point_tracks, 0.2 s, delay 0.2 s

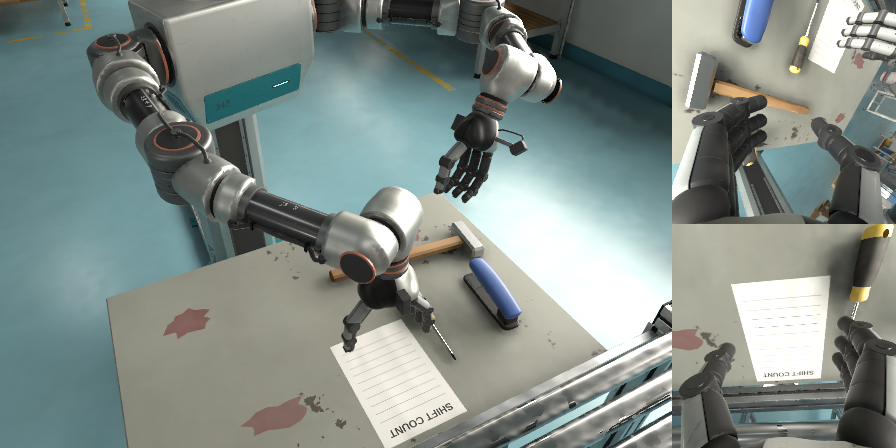R 81 174 841, 3 76 64, 91 -29 30, 114, tips 0 -66 145, 23 65 147, 0 65 147, -23 65 147. L 222 -70 979, -37 89 27, -65 -4 -76, 50, tips 0 41 145, 23 -27 147, 0 -27 147, -23 -27 147. Base. Camera 762, -4 -77 -64
0: (386.4, 277.6, 0.764)
1: (347.6, 342.7, 0.821)
2: (419.0, 314.1, 0.861)
3: (0.000, -0.066, 0.145)
4: (0.023, 0.065, 0.147)
5: (0.000, 0.065, 0.147)
6: (-0.023, 0.065, 0.147)
10: (478.3, 128.2, 0.947)
11: (441.5, 184.8, 0.952)
12: (458.7, 188.4, 1.006)
13: (0.000, 0.041, 0.145)
14: (0.023, -0.027, 0.147)
15: (0.000, -0.027, 0.147)
16: (-0.023, -0.027, 0.147)
base: (0.000, 0.000, 0.000)

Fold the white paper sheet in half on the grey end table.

0: (386.5, 280.3, 0.766)
1: (347.2, 345.2, 0.823)
2: (419.6, 316.2, 0.863)
3: (0.000, -0.068, 0.145)
4: (0.023, 0.066, 0.146)
5: (0.000, 0.066, 0.146)
6: (-0.023, 0.066, 0.146)
10: (478.3, 128.1, 0.947)
11: (443.8, 185.2, 0.959)
12: (456.6, 187.9, 0.999)
13: (0.000, 0.025, 0.142)
14: (0.023, -0.020, 0.145)
15: (0.000, -0.020, 0.145)
16: (-0.023, -0.020, 0.145)
